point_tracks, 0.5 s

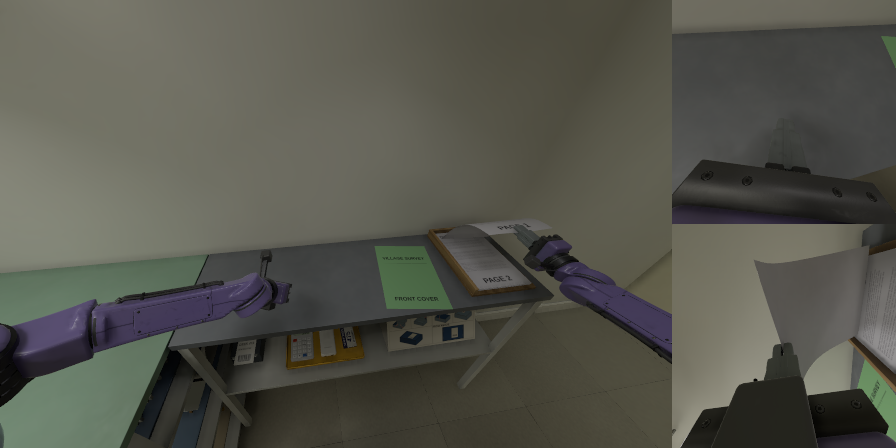R 566 20 692, -14 -63 76, -1 77 64, 2. L -157 194 680, 14 21 97, 98 13 -17, 0. Base. Camera 1509, 0 -81 -59
0: (552.7, 258.6, 0.601)
1: (520.2, 226.7, 0.685)
2: (516.5, 232.0, 0.699)
10: (265.6, 290.2, 0.564)
11: (286.2, 287.6, 0.678)
12: (280.0, 286.4, 0.681)
base: (0.000, 0.000, 0.000)

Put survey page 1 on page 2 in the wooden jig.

0: (558.4, 308.7, 0.597)
1: (521.9, 273.2, 0.690)
2: (518.9, 278.0, 0.702)
10: (265.6, 290.1, 0.564)
11: (286.1, 287.6, 0.678)
12: (280.0, 286.4, 0.682)
